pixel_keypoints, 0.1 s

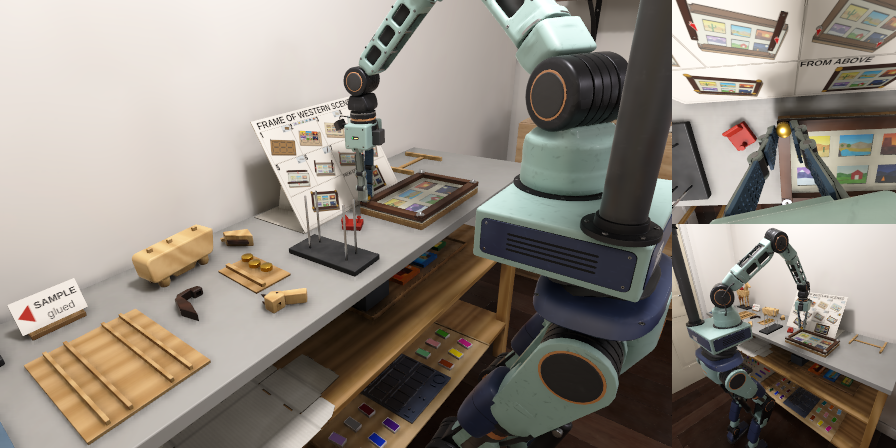R 78 -87 1179, 6 91 41, 48 -39 79, 24. Base. Camera 477, -6 -91 -41

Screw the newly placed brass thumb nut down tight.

R526383500525450511531448490 B500500500
